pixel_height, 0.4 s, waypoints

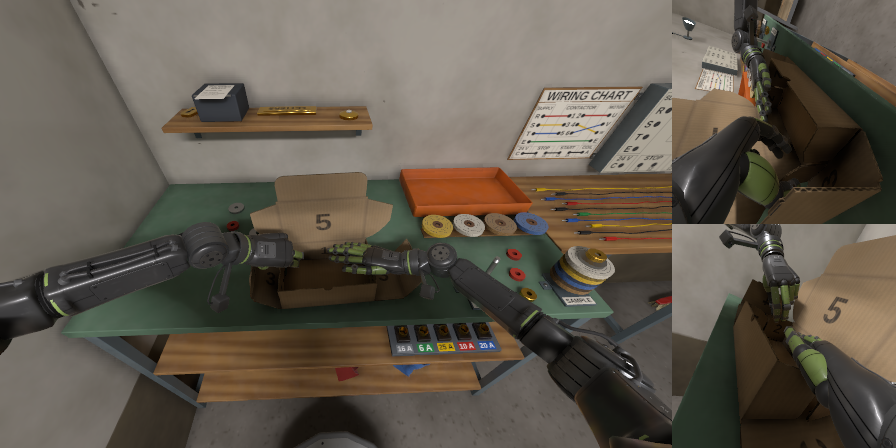R 56 584 393, -53 85 -1, -80 -49 35, 27, tips 54 104 74, 26 140 101, 4 153 102, -17 145 98, -40 123 85. L -136 517 401, -5 85 52, -100 0 -9, 36, tips 15 -21 124, 23 -71 125, 6 -72 125, -10 -40 62, -22 -40 55. Base. Camera 595, 0 69 72, 100 0 0

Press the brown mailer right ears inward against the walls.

R356282000497500501499t499500501i500503496m500500500r499500501l499500500 L273254121471497497501t500499500i500499500m500499500r500500504l500500502 B500500500
